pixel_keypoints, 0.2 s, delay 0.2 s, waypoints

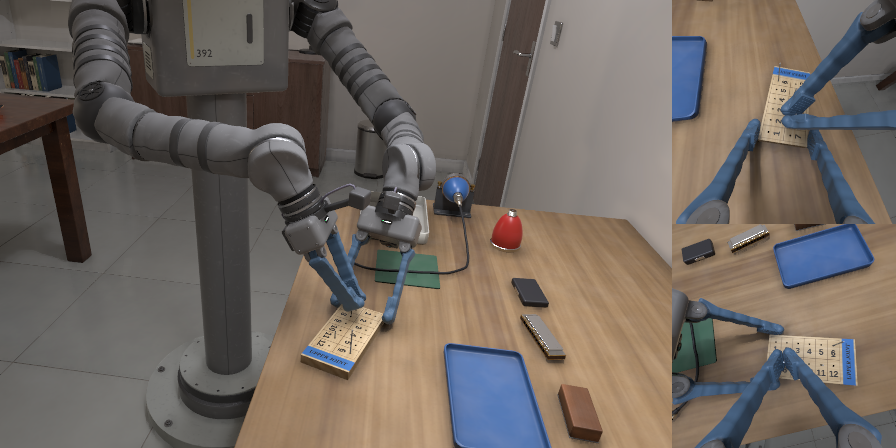R 27 118 787, 44 84 30, -22 43 -88, 0. L 44 132 816, -32 92 -22, -91 -24 35, 74. Camera 1303, 6 -89 -45

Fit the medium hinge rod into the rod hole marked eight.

R482519502517609502515620502 L548518499504610497549631503
